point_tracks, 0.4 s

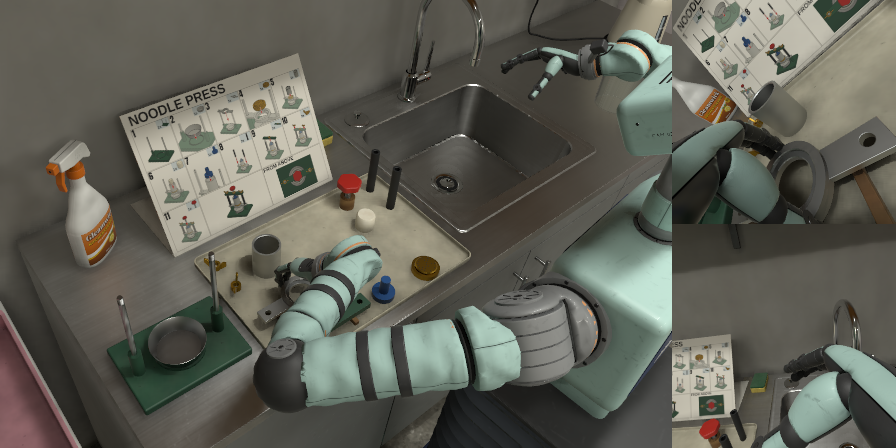R 357 -279 1233, -80 56 20, -34 -71 62, 81, tips 13 -10 103, 18 89 104, 3 90 105. L -64 129 1214, -12 68 73, 83 47 -30, 73, tips 13 4 105, 18 -82 105, 3 -83 105. Base. Camera 996, 8 -70 -71
0: (572.1, 41.4, 1.210)
1: (532.0, 94.6, 1.202)
2: (505.1, 65.4, 1.265)
3: (0.013, -0.010, 0.103)
4: (0.018, 0.089, 0.104)
5: (0.003, 0.090, 0.105)
10: (307.3, 250.1, 1.126)
11: (321.5, 302.8, 1.200)
12: (282.0, 278.2, 1.227)
13: (0.013, 0.004, 0.105)
14: (0.018, -0.082, 0.105)
15: (0.003, -0.083, 0.105)
base: (0.000, 0.000, 0.000)

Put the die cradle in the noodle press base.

0: (572.5, 41.5, 1.209)
1: (532.4, 94.7, 1.202)
2: (505.4, 65.5, 1.264)
10: (309.7, 214.0, 1.062)
11: (321.2, 270.1, 1.138)
12: (285.9, 248.8, 1.161)
13: (0.014, -0.019, 0.105)
14: (0.017, -0.067, 0.106)
15: (0.004, -0.074, 0.105)
